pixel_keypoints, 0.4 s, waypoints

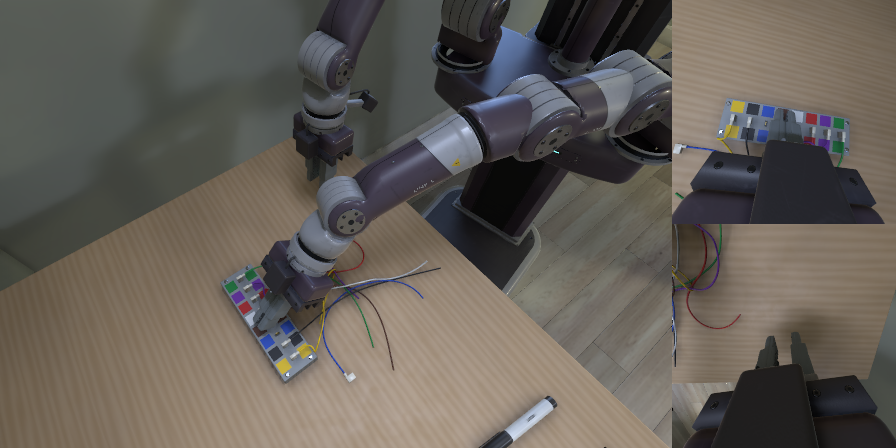R -29 -85 715, -7 62 78, -71 -58 40, 22. L -107 145 601, -53 75 40, -60 -66 44, 4. Camera 1423, -1 -54 -84

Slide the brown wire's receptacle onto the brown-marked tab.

R487349500491439500476420500 L468556500424626504436652496
